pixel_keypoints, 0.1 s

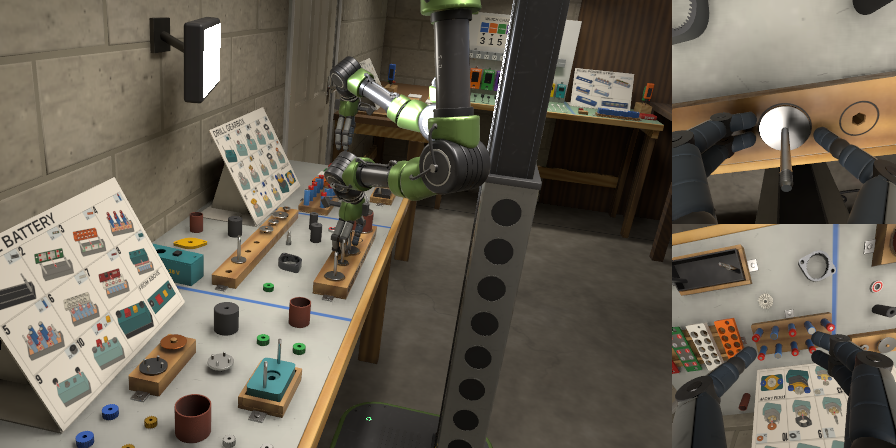R 31 -258 1883, -8 93 36, -29 32 -90, 60, tips 0 -39 145, 12 38 147, -12 38 147. L 33 64 1533, -9 93 37, 45 -29 84, 58, tips 0 40 135, 12 -35 135, -12 -35 135. Base. Camera 648, 8 -93 -36

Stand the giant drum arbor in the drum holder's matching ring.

R512321500512374502505381498t500501500i500500500m500500500 L516467498518525496506539500t500499499i500500500m500500500 B500500500
